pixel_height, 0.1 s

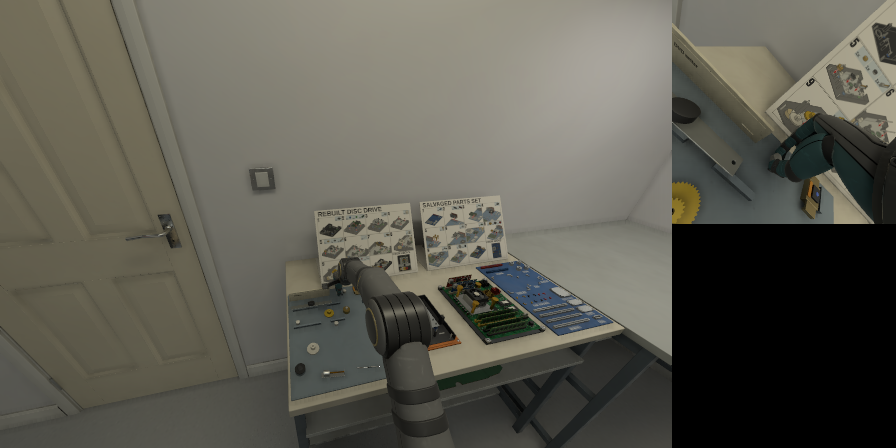R 8 611 635, 0 100 0, -21 0 98, 0, tips 13 29 105, 13 50 106, 5 34 56. Base. Camera 629, 0 46 89, 100 0 0

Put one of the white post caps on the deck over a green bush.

R337290021500500500501t501507498i501494498m500500500 B500500500
